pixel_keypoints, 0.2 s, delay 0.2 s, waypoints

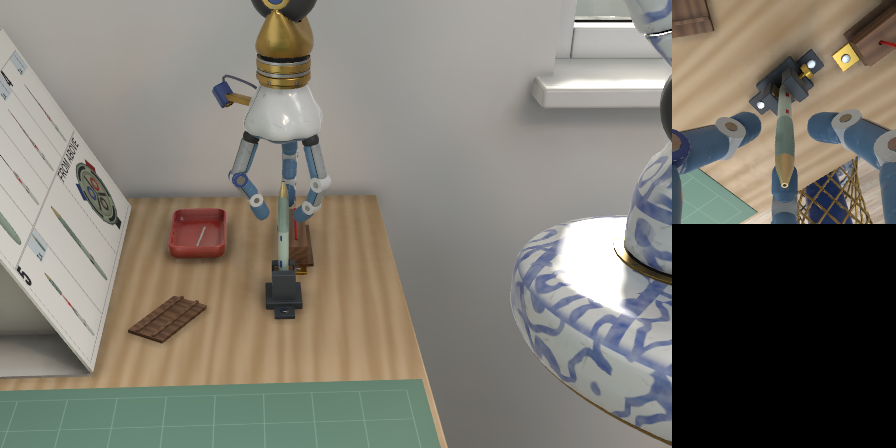R -61 -23 1174, -3 90 43, 91 -16 38, 34, tips 0 -25 147, 22 13 147, -21 13 146. Camera 616, 2 -90 -43

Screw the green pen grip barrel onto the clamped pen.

R447289490423443489470433491t500499500i500500500m500500500
